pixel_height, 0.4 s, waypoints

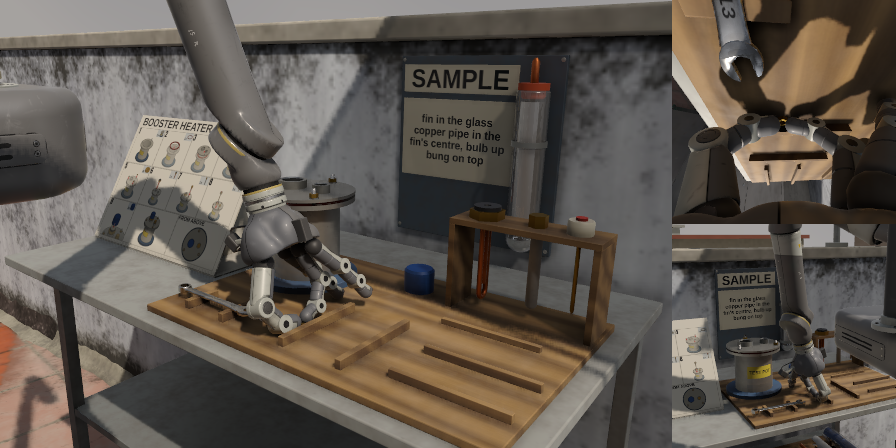R -48 367 809, 28 95 -14, 63 -7 78, 6, tips 0 -17 158, 30 120 161, 0 12 160, -30 118 162. Base. Camera 385, 0 26 97, 100 0 0

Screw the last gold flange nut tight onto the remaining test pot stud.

R301322020500501500494t500505498i500489507m500490495r500487508 B500500500
